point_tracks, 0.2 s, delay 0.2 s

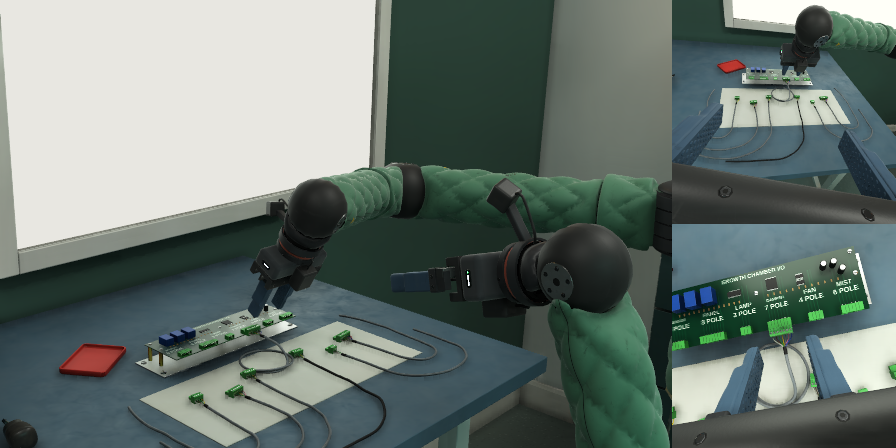R -110 129 1429, -40 73 55, 67 -18 72, 42. L 122 62 1023, -56 9 83, 82 -6 56, 110. Camera 606, 3 -96 -27
0: (294.4, 249.8, 1.363)
1: (252.3, 308.0, 1.407)
2: (280.2, 298.4, 1.452)
10: (516.6, 272.1, 0.924)
11: (482.2, 271.4, 1.060)
12: (396.4, 282.1, 0.987)

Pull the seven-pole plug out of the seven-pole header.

0: (285.6, 271.6, 1.381)
1: (244.3, 328.5, 1.425)
2: (272.1, 318.4, 1.470)
10: (516.5, 271.9, 0.924)
11: (482.1, 271.3, 1.060)
12: (396.3, 281.8, 0.987)
